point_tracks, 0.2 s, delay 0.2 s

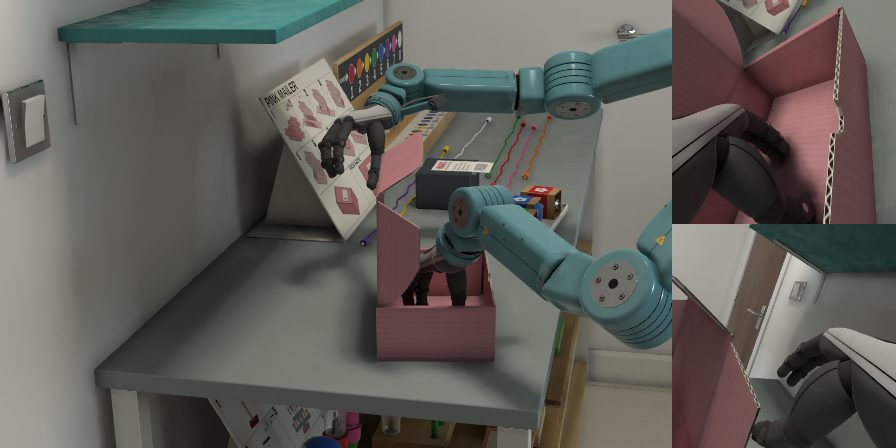R 29 -78 1758, -9 94 -34, -76 -28 -59, 55, tips 15 12 124, 21 82 125, 4 82 126. L 148 141 1632, 3 95 31, 60 23 -77, 56, tips 15 -11 124, 21 -83 125, 4 -82 125. Base. Camera 653, -3 -95 -30
0: (359.5, 104.2, 1.798)
1: (371.2, 180.4, 1.780)
2: (335.4, 165.6, 1.735)
3: (0.015, 0.012, 0.124)
4: (0.021, 0.082, 0.125)
5: (0.004, 0.082, 0.126)
10: (436.5, 241.7, 1.595)
11: (454.3, 327.6, 1.602)
12: (419.2, 312.0, 1.661)
13: (0.015, -0.011, 0.124)
14: (0.021, -0.083, 0.125)
15: (0.004, -0.082, 0.125)
base: (0.000, 0.000, 0.000)

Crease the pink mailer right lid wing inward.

0: (384.0, 108.9, 1.783)
1: (399.3, 185.5, 1.766)
2: (365.8, 171.4, 1.717)
3: (0.015, 0.011, 0.124)
5: (0.004, 0.083, 0.126)
10: (436.9, 250.9, 1.596)
11: (451.4, 335.0, 1.609)
12: (423.2, 322.4, 1.657)
13: (0.015, -0.016, 0.124)
14: (0.021, -0.082, 0.125)
15: (0.005, -0.084, 0.126)
